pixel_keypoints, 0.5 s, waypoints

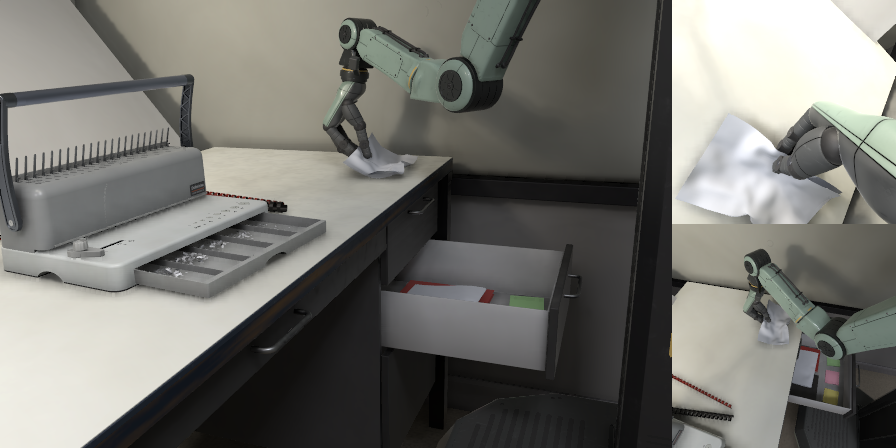R 58 -161 1534, 50 86 9, -81 42 41, 0, tips 19 45 150, 27 63 151, 5 61 151, -16 59 146. Camera 619, -3 -96 -27

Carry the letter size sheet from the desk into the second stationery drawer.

R509294485529369491522373491t501514496i500493497m501495498r500500500
